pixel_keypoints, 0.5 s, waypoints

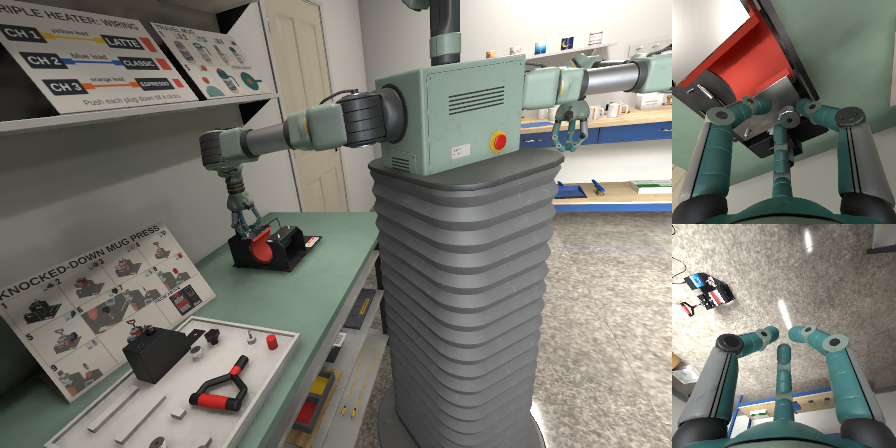R 786 -261 1063, 15 92 38, -34 -31 89, 14, tips 0 -15 147, 13 8 146, -13 7 146. L -326 23 1158, 15 91 38, -41 40 -82, 32, tips 0 25 146, 22 -12 146, -16 -15 146. Base. Camera 1372, -15 -91 -38

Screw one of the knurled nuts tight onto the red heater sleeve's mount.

R733329500735385496722383504t500500500i500501500m500501500 L401463500409513493411503507t500500500i500500500m493502501 B500500500
